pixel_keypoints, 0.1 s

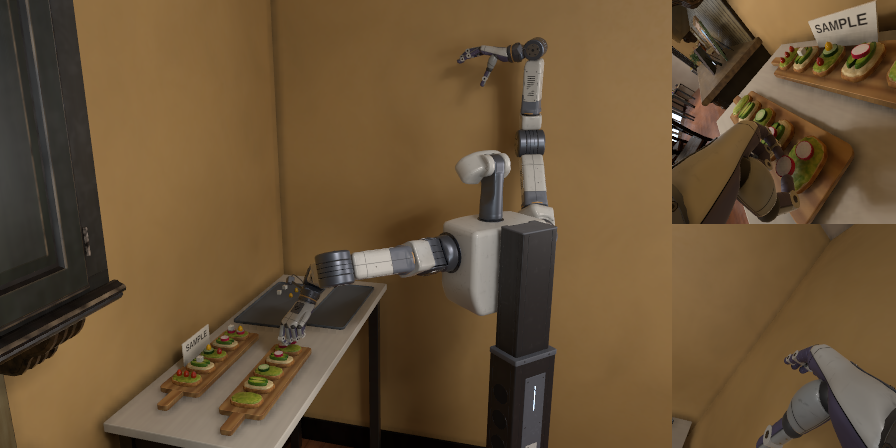R 479 -537 2042, -58 63 52, -62 -75 21, 96, tips 15 -12 123, 21 106 124, 4 106 125, -13 107 122, -28 104 102. L -135 379 1826, 2 97 25, 63 -21 75, 13, tips 18 -27 106, 18 -65 108, 7 -45 64, -10 -42 57, -22 -41 52. Base. Camera 871, -2 -97 -25

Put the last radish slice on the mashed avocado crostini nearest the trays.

R658232500 L455630501459681499455685504t500499499i501505498m500500500r500500500l500500500 B500500500
